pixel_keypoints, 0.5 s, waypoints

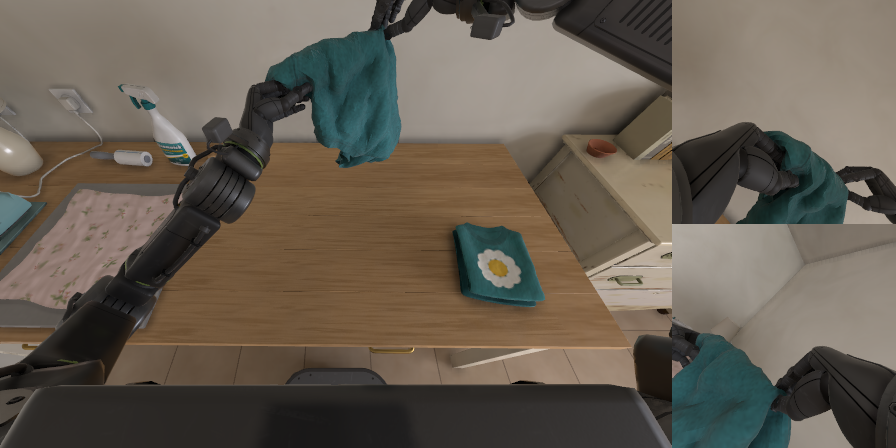R 63 -291 364, -55 16 82, -65 -71 -29, 0, tips 11 30 105, 18 43 106, 2 42 107, -10 38 103, -24 40 92. L -54 -212 369, 86 -50 10, 49 77 -39, 0, tips 13 -30 106, 18 -42 106, 3 -42 107, -10 -38 102, -23 -39 92. Base. Head 0 54. Camera 1403, 0 -58 -81

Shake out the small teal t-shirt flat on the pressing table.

R618113511547227508539209508t507538478i497478488m504486492r500500500l500500500 L372278385462270440458253428t506460477i497522489m501514492r500500500l500500500 B500500500
